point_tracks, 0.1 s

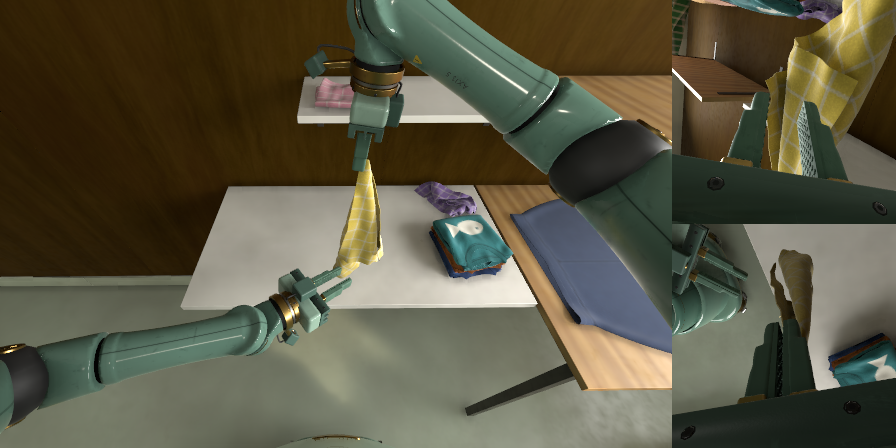R 40 -105 452, -9 66 75, 15 -74 66, 2. L 10 115 571, 78 -33 54, -61 -59 53, 24. Base. Head 0 48. Camera 1444, 0 -67 -74
0: (372.1, 87.1, 0.362)
1: (357.9, 164.5, 0.444)
2: (359.0, 157.0, 0.459)
10: (291.1, 304.5, 0.506)
11: (333.5, 269.9, 0.582)
12: (346.4, 284.3, 0.559)
base: (0.000, 0.000, 0.000)
head: (0.002, 0.836)

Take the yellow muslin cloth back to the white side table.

0: (372.2, 87.1, 0.361)
1: (357.9, 164.3, 0.445)
2: (359.0, 157.4, 0.458)
10: (305.4, 309.7, 0.495)
11: (340.9, 270.0, 0.578)
12: (356.0, 283.0, 0.557)
